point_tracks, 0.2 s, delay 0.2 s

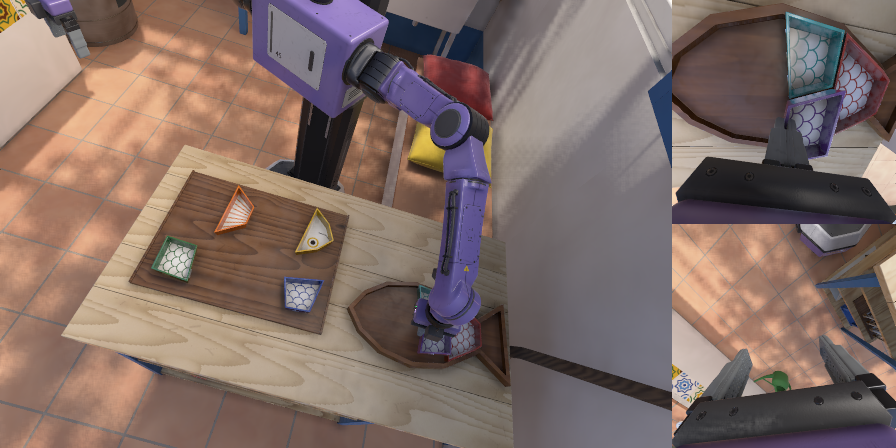R -687 -472 902, -19 50 85, 76 62 -20, 94. L 212 255 839, -6 53 84, 96 28 -11, 3. Base. Camera 879, 19 -50 -85
0: (45.1, -9.0, 0.800)
1: (55.8, 28.9, 0.913)
2: (82.7, 51.8, 0.891)
10: (438.6, 313.3, 0.738)
11: (427.9, 330.5, 0.838)
12: (418.4, 327.5, 0.840)
base: (0.000, 0.000, 0.000)

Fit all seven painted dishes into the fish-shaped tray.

0: (45.0, -9.0, 0.801)
1: (55.7, 28.9, 0.913)
2: (82.6, 51.8, 0.891)
10: (441.5, 317.3, 0.739)
11: (430.1, 334.1, 0.839)
12: (421.8, 331.5, 0.841)
